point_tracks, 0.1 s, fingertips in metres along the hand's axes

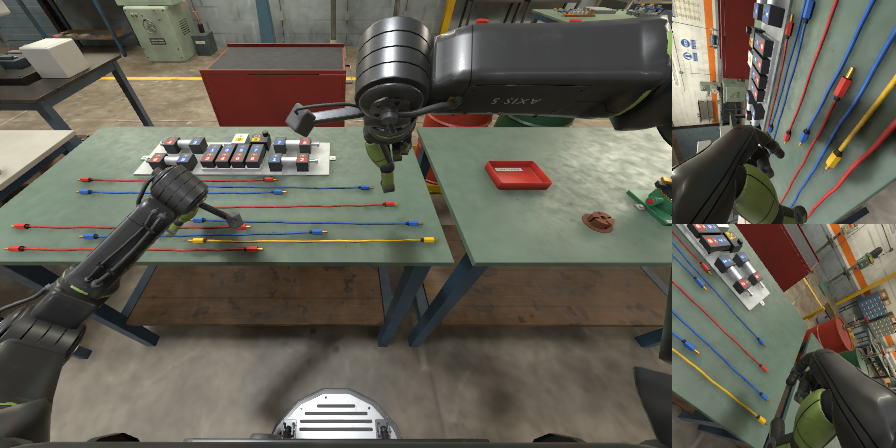R 85 -84 441, 26 66 71, -2 -73 68, 27, tips 16 17 108, 17 74 108, 6 44 75, -10 40 67, -21 39 60. L -371 -9 591, -65 57 51, 2 68 -73, 44, tips 15 -7 124, 15 -86 125, 6 -44 74, -10 -40 66, -21 -39 59. Base. Head 0 49. Camera 528, 0 -66 -75
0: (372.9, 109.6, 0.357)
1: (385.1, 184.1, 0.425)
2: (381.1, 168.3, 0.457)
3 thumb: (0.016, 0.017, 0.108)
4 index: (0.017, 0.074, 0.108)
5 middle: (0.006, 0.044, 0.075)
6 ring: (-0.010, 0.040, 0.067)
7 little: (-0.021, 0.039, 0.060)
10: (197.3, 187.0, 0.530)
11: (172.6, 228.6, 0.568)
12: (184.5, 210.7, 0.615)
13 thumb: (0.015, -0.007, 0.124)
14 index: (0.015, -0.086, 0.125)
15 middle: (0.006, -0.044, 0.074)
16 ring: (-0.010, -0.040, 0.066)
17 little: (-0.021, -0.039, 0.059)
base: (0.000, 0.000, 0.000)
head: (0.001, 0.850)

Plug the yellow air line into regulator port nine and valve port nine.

0: (383.2, 133.5, 0.396)
1: (398.1, 195.0, 0.466)
2: (394.5, 183.5, 0.490)
3 thumb: (0.017, 0.026, 0.106)
4 index: (0.017, 0.068, 0.108)
5 middle: (0.006, 0.043, 0.075)
6 ring: (-0.010, 0.040, 0.066)
10: (198.2, 188.5, 0.534)
11: (173.3, 230.4, 0.570)
12: (185.6, 211.5, 0.619)
13 thumb: (0.015, -0.005, 0.123)
14 index: (0.014, -0.089, 0.124)
15 middle: (0.006, -0.044, 0.075)
17 little: (-0.021, -0.040, 0.060)
